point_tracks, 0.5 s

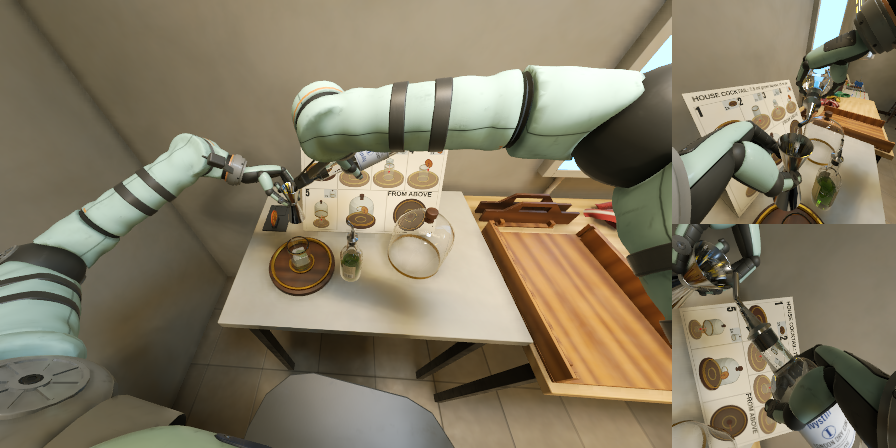R 43 -115 471, 50 44 74, -23 -76 61, 20, tips 13 20 102, 17 55 103, 4 50 103. L -100 -55 505, 61 78 14, -64 59 -50, 6, tips 12 -26 104, 13 -52 105, 6 -38 53. Base. Head 13 43. Camera 565, -2 -67 -74
0: (324.7, 125.0, 0.382)
1: (358.2, 174.5, 0.459)
2: (352.7, 162.8, 0.484)
3: (0.013, 0.020, 0.102)
4: (0.017, 0.055, 0.103)
5: (0.004, 0.050, 0.103)
10: (255.9, 154.7, 0.488)
11: (286.5, 201.7, 0.499)
12: (295.1, 195.4, 0.512)
13: (0.012, -0.026, 0.104)
14: (0.013, -0.052, 0.105)
15: (0.006, -0.038, 0.053)
base: (0.000, 0.000, 0.000)
head: (0.218, 0.751)

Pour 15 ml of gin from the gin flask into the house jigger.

0: (324.6, 124.4, 0.381)
1: (357.1, 172.0, 0.463)
2: (353.5, 164.5, 0.478)
3: (0.016, 0.053, 0.088)
4: (0.017, 0.038, 0.097)
5: (0.004, 0.038, 0.098)
10: (255.8, 154.6, 0.488)
11: (287.5, 200.9, 0.500)
12: (294.1, 196.2, 0.510)
13: (0.013, -0.039, 0.100)
14: (0.015, -0.039, 0.101)
15: (0.005, -0.037, 0.054)
head: (0.217, 0.750)
